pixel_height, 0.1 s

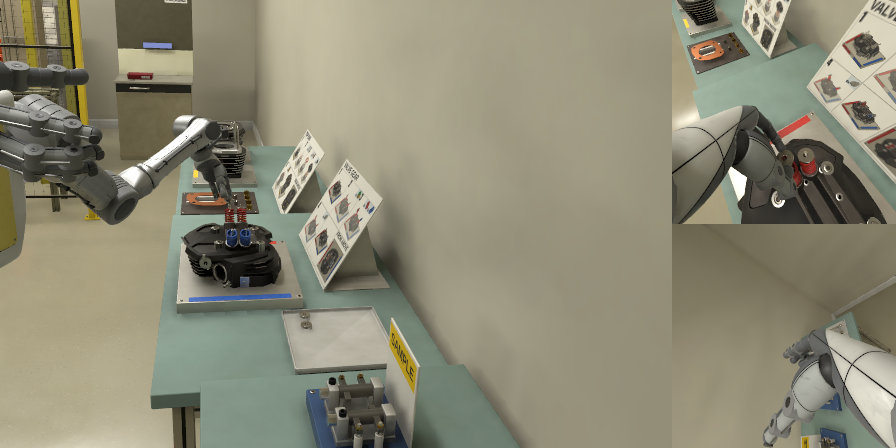R -237 117 612, 91 5 41, 36 40 -84, 104, tips 9 -10 133, 25 112 135, 7 113 135, -11 113 131. L -278 596 1768, 42 80 -42, -4 -45 -89, 12, tips 16 -31 122, 18 -70 124, 7 -47 75, -11 -44 67. Base. Camera 790, 2 35 94, 100 -5 0

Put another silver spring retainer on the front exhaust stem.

R079103673500500500500 L228200194500500500497t500499500i500502499m500500500r500500500 B500500500
